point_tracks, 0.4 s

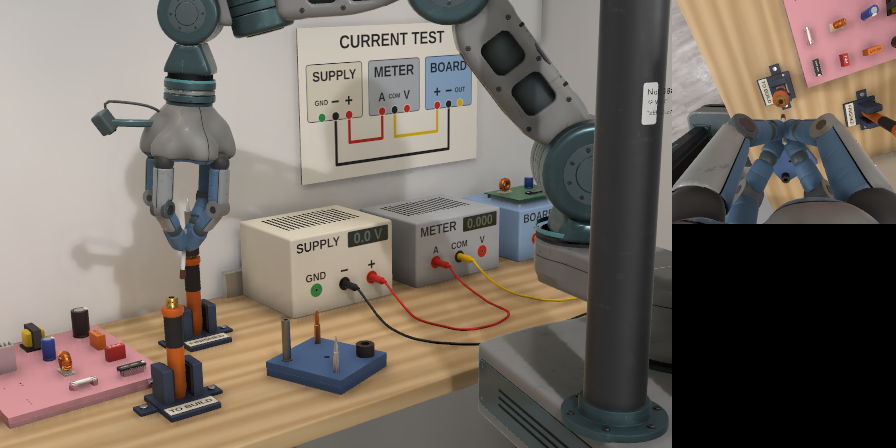R -182 14 1092, -7 97 23, 44 -17 88, 0, tips 0 -8 157, 9 0 157, 0 9 158, -9 0 157. Base. Camera 477, -2 -97 -23
0: (187.2, 135.5, 1.065)
1: (178.7, 236.1, 1.083)
2: (188.5, 233.0, 1.101)
3: (0.000, -0.008, 0.157)
4: (0.009, 0.000, 0.157)
5: (0.000, 0.009, 0.158)
6: (-0.009, 0.000, 0.157)
base: (0.000, 0.000, 0.000)

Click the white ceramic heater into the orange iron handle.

0: (160.0, 144.2, 1.057)
1: (161.7, 245.9, 1.076)
2: (171.9, 241.9, 1.093)
3: (0.000, 0.004, 0.149)
4: (-0.010, 0.000, 0.145)
5: (-0.001, -0.013, 0.144)
6: (0.011, 0.000, 0.144)
